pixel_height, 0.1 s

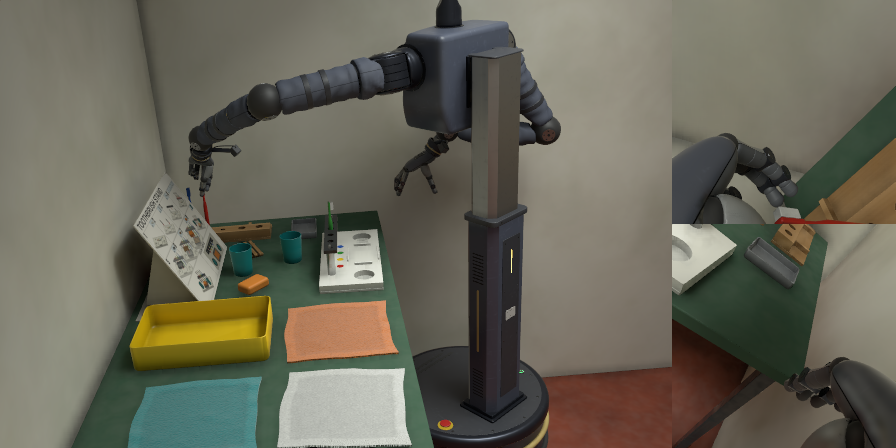R 204 828 2240, 0 100 0, -100 0 7, 96, tips 15 -12 123, 21 106 124, 4 106 125, -13 107 122, -28 104 102. L -468 733 2129, -26 97 -1, 4 0 -100, 33, tips 15 -23 124, 24 -71 125, 7 -71 126, -10 -40 66, -21 -39 60. Base. Camera 906, -3 38 92, 100 7 0

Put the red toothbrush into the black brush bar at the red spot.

R416190079 L202189173500500500491t500496500i500505500m500506500r500500500l500500500
